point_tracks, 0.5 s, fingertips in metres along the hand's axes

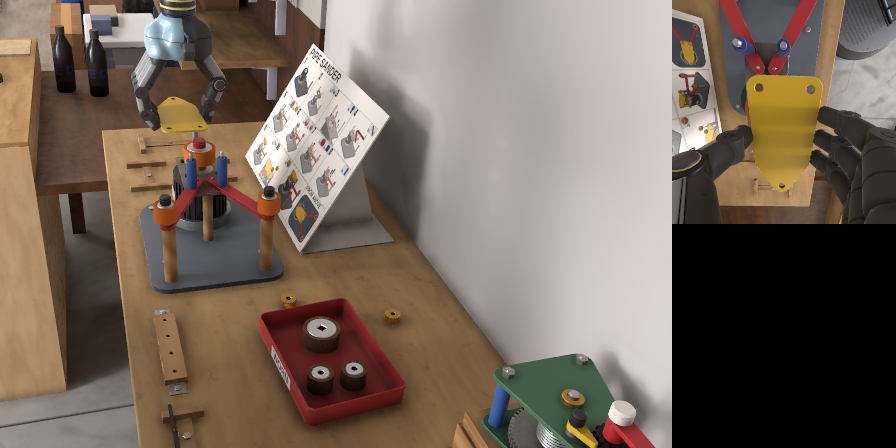R -283 -205 1304, -10 86 50, -95 8 -31, 70, tips 0 -48 176, 30 46 178, 0 45 178, -30 44 178. Camera 1572, 7 -86 -51
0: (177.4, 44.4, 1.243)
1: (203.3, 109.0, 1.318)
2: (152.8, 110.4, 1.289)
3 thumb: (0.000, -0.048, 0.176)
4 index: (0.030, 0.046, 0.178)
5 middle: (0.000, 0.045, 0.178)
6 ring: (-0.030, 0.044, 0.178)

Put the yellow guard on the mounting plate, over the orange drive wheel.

0: (197.9, 54.8, 1.247)
1: (218.7, 119.0, 1.318)
2: (176.8, 120.3, 1.295)
3 thumb: (0.000, -0.037, 0.175)
4 index: (0.030, 0.040, 0.178)
5 middle: (0.000, 0.040, 0.178)
6 ring: (-0.030, 0.039, 0.177)
